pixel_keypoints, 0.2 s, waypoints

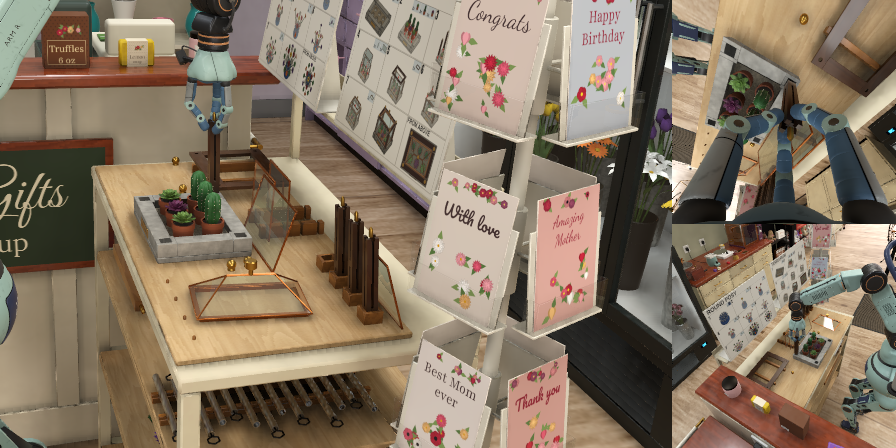R -249 -198 1930, -9 93 36, 94 -4 34, 13, tips 0 -9 147, 15 9 149, -15 9 149. Base. Camera 1617, 7 -92 -38

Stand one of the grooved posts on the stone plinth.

R377260501370349502379349499i483498493m516498494 B500500500
